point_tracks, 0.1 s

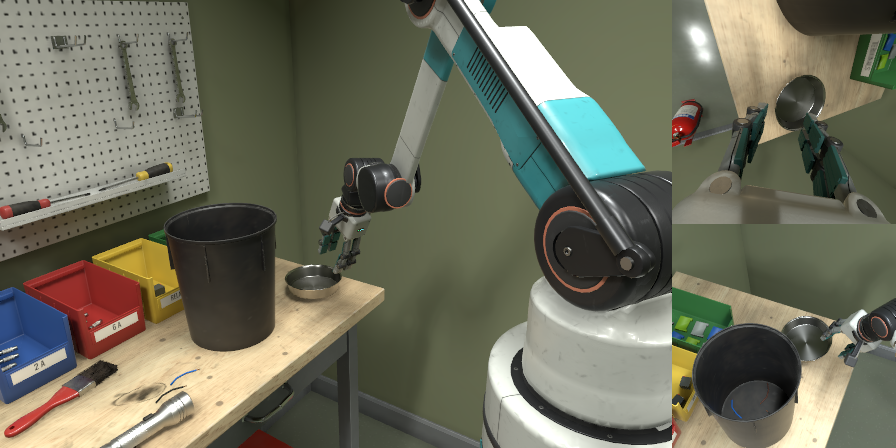R 0 74 1256, -24 70 67, -54 -67 50, 54. Camera 658, -3 -93 -35
0: (347.7, 218.6, 1.175)
1: (343.5, 264.9, 1.237)
2: (326.7, 243.2, 1.274)

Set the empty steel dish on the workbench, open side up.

0: (347.8, 218.1, 1.175)
1: (343.4, 264.2, 1.237)
2: (326.6, 242.5, 1.274)
